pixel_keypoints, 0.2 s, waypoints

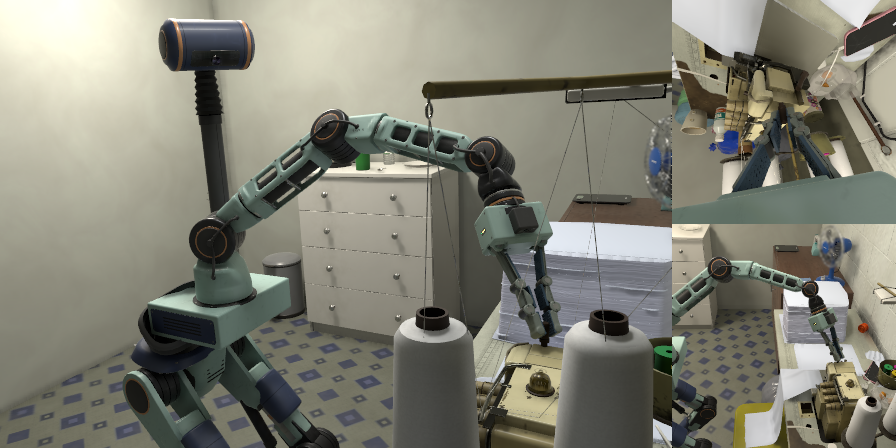R 299 142 763, 14 89 -44, 99 -10 13, 12. Camera 1301, -6 -97 -22

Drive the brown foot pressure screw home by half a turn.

R689533501699647502713646496
